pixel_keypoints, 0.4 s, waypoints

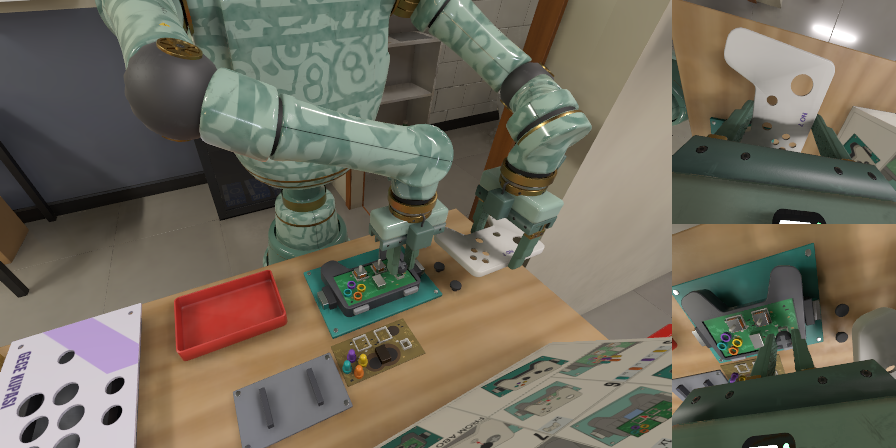R 113 69 561, 2 76 65, 93 -26 27, 21. L 273 34 551, 1 76 65, 39 60 -70, 79. Base. Camera 1302, -2 -76 -65

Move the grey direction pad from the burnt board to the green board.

R571483510558564514568560503 L683440500678554507640504494 B500500500
